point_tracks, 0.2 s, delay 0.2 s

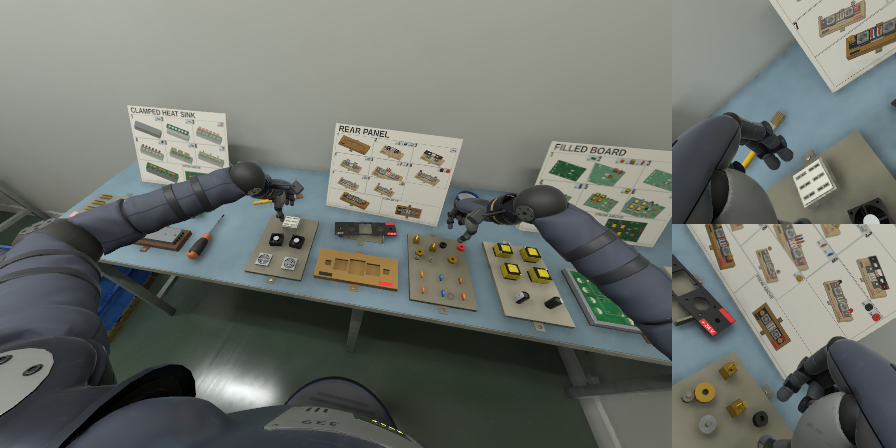R 331 19 621, -1 66 75, -23 -73 64, 21, tips 15 19 125, 15 68 126, 7 43 74, -10 40 66, -21 39 60. L -156 -44 693, 0 66 75, -19 74 -65, 53, tips 15 -13 124, 24 -82 125, 6 -82 125, -10 -40 66, -22 -39 59. Base. Camera 1426, 0 -66 -76
0: (474.9, 197.7, 0.530)
1: (458.6, 235.5, 0.608)
2: (450.2, 224.3, 0.634)
3: (0.015, 0.019, 0.125)
4: (0.015, 0.068, 0.126)
5: (0.007, 0.043, 0.074)
6: (-0.010, 0.040, 0.066)
7: (-0.021, 0.039, 0.060)
10: (277.2, 177.2, 0.603)
11: (280.5, 217.3, 0.669)
12: (288.4, 200.7, 0.717)
13: (0.015, -0.013, 0.124)
14: (0.024, -0.082, 0.125)
15: (0.006, -0.082, 0.125)
16: (-0.010, -0.040, 0.066)
17: (-0.022, -0.039, 0.059)
base: (0.000, 0.000, 0.000)

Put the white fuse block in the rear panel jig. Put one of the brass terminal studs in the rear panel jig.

0: (459.1, 197.1, 0.557)
1: (444.2, 232.8, 0.636)
2: (439.3, 223.2, 0.659)
3: (0.015, 0.025, 0.124)
4: (0.016, 0.067, 0.125)
5: (0.006, 0.043, 0.074)
6: (-0.010, 0.041, 0.066)
7: (-0.021, 0.039, 0.059)
10: (282.3, 188.9, 0.673)
11: (284.9, 224.6, 0.738)
12: (292.0, 208.1, 0.788)
13: (0.015, -0.010, 0.124)
14: (0.024, -0.083, 0.125)
15: (0.007, -0.083, 0.125)
16: (-0.010, -0.040, 0.067)
17: (-0.021, -0.039, 0.060)
